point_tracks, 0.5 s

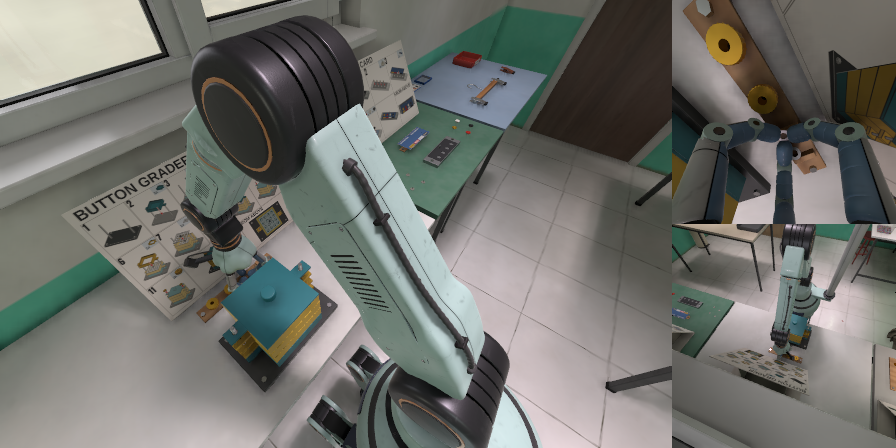R -226 134 694, 2 66 75, 16 -75 65, 9, tips 0 -13 133, 11 6 132, -11 7 133. Base. Camera 631, 0 -64 -77
0: (231.4, 248.2, 0.603)
1: (243.6, 281.1, 0.684)
2: (247.9, 270.9, 0.703)
3: (0.000, -0.013, 0.133)
4: (0.011, 0.006, 0.132)
5: (-0.011, 0.007, 0.133)
base: (0.000, 0.000, 0.000)

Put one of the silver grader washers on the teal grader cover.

0: (221.7, 233.0, 0.545)
1: (237.1, 269.1, 0.629)
2: (240.4, 261.8, 0.642)
3: (0.000, -0.010, 0.131)
4: (0.008, 0.004, 0.130)
5: (-0.006, 0.003, 0.129)
